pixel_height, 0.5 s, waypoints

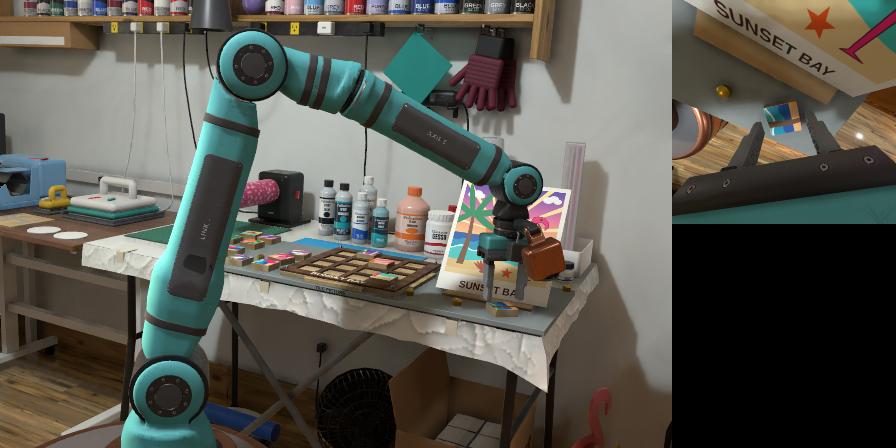R 355 382 1332, 0 100 0, 98 0 21, 58. Camera 440, 1 19 98, 100 -5 0

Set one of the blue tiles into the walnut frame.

R501303036500500499480
